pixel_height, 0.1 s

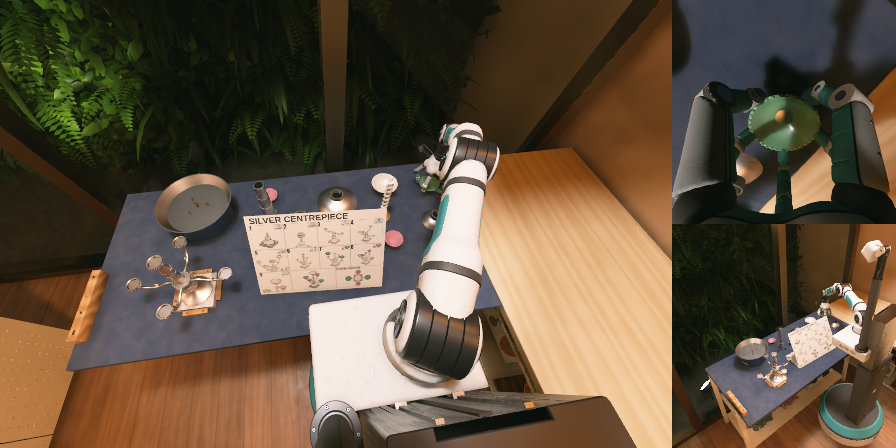R 403 860 738, 0 100 -1, 94 0 -34, 77, tips 0 -47 146, 44 -14 146, 28 37 146, -27 38 146, -44 -14 146. Base. Camera 896, 0 85 52, 100 0 0

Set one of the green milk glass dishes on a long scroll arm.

R429181041500500500485t500503500i496501499m498497499r502498499l504501499 B500500500
